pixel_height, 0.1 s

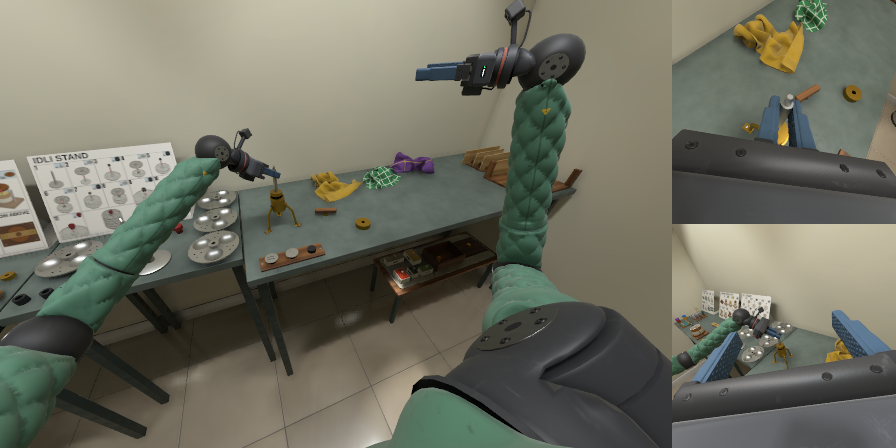R 201 32 592, -88 7 47, 46 -3 88, 110. L -211 330 717, 55 57 61, 74 0 -67, 12. Camera 540, 0 61 80, 100 0 0

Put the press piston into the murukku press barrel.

R427071508500500500500 L274175204500500500488
